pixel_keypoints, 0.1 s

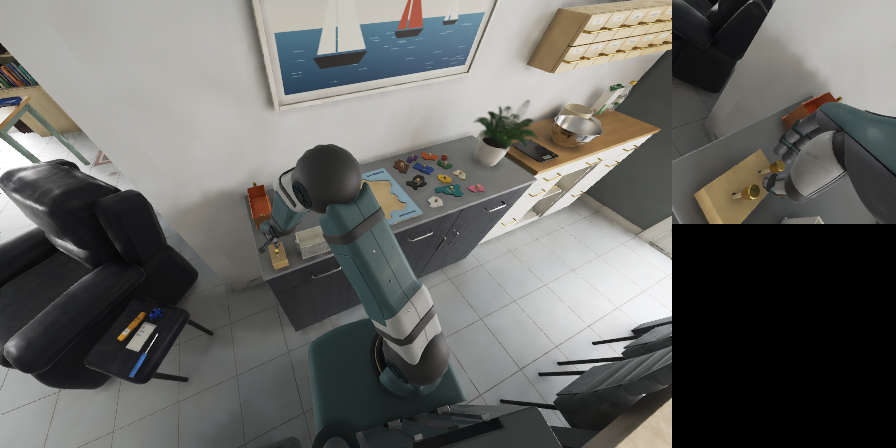R -239 69 855, 0 62 78, -67 -58 46, 25, tips 15 27 124, 21 67 126, 5 67 126. Base. Head -12 52. Camera 809, 0 -62 -78

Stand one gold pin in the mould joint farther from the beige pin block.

R429496500439530503435521497t501502501i500497500m500497500 B500500500
